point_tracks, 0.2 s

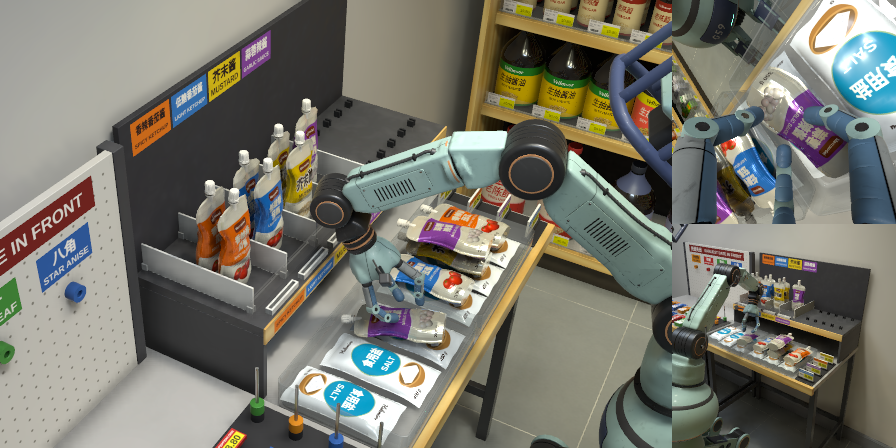R 124 146 1679, 51 74 44, -83 28 49, 47, tips 0 -32 147, 27 16 146, -27 16 146. Base. Camera 1214, 4 -80 -60
0: (370.2, 255.0, 1.627)
1: (417.9, 297.9, 1.663)
2: (386.5, 306.5, 1.696)
3: (0.000, -0.032, 0.147)
4: (0.027, 0.016, 0.146)
5: (-0.027, 0.016, 0.146)
base: (0.000, 0.000, 0.000)

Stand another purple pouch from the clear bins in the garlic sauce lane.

0: (371.1, 254.6, 1.626)
1: (420.9, 297.0, 1.660)
2: (385.1, 306.8, 1.697)
3: (0.000, -0.037, 0.147)
4: (0.032, 0.019, 0.146)
5: (-0.032, 0.019, 0.146)
